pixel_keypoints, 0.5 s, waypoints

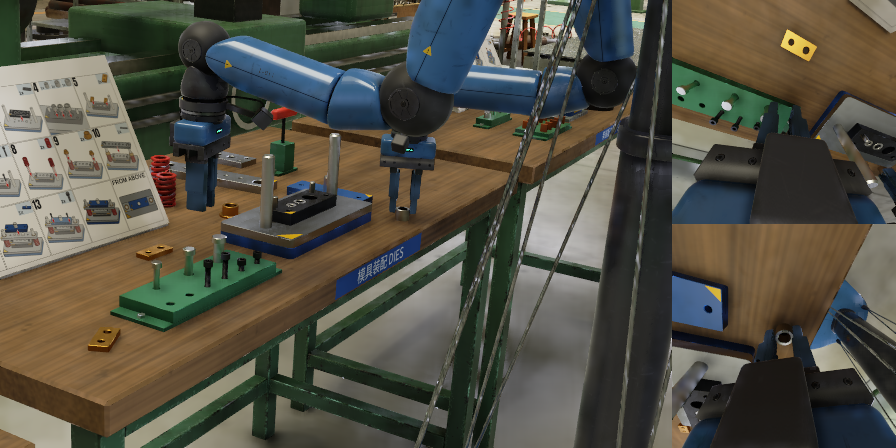R 120 -34 1788, -6 95 31, 100 8 -4, 25. L -199 -35 1473, -7 95 30, 30 -27 92, 19. Base. Camera 529, 7 -95 -30

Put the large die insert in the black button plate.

R567338488556437488567438489 B500500500
